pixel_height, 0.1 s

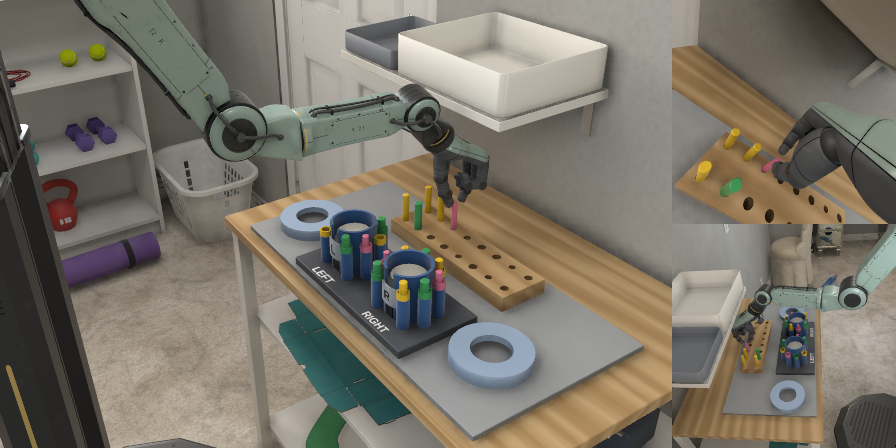R 220 737 1354, 0 100 0, 85 0 53, 5, tips 20 39 148, 21 74 150, 8 52 88, -13 48 79. Base. Camera 857, -2 51 86, 100 4 0

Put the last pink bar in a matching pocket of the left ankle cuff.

R454201108500500499502t500497500i500501500m500500502r500500500
